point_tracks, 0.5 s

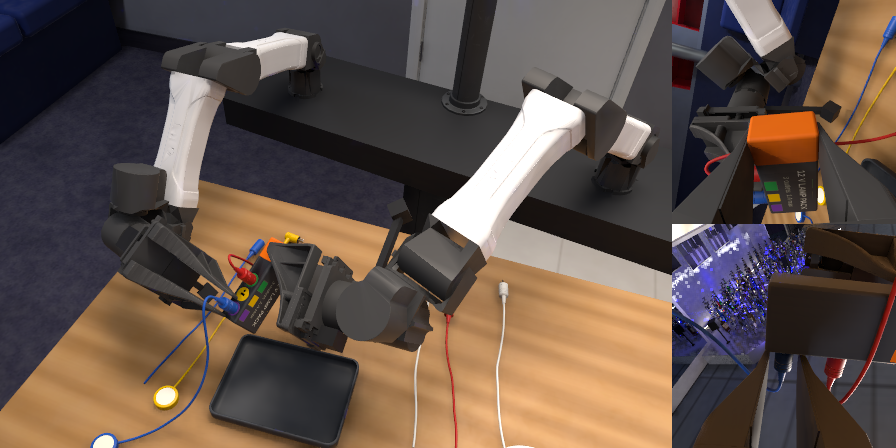R -134 93 699, 69 33 -65, 54 -82 16, 22. L -63 41 733, -85 -14 50, 40 44 80, 48. Camera 1506, -1 -71 -71
0: (170.9, 263.4, 0.776)
1: (212.0, 315.8, 0.695)
2: (232.2, 286.1, 0.702)
10: (369.5, 273.6, 0.672)
11: (296.9, 265.9, 0.760)
12: (271.4, 244.4, 0.705)

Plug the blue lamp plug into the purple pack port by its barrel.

0: (148.1, 247.1, 0.788)
1: (186.0, 300.1, 0.710)
2: (206.8, 271.7, 0.716)
10: (368.0, 266.8, 0.675)
11: (294.6, 261.0, 0.759)
12: (272.8, 241.4, 0.714)
